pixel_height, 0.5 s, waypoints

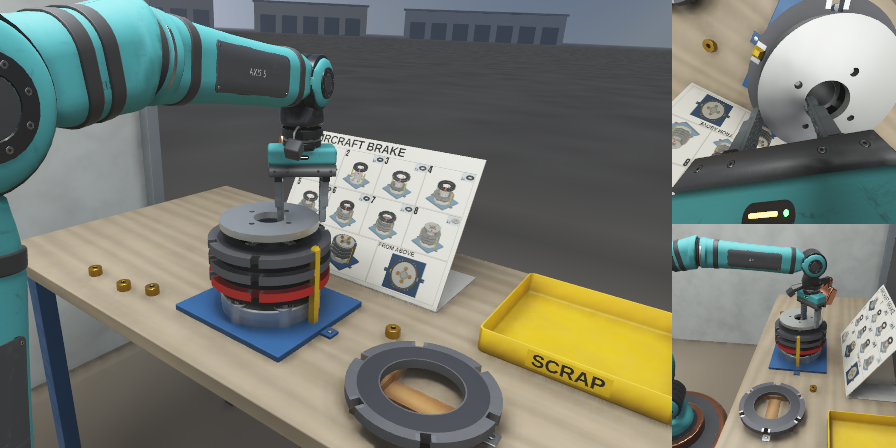R -47 300 841, 1 100 0, -99 1 -15, 61. Camera 482, 1 35 94, 100 -4 0

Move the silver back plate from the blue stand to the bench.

R274185217500500501490
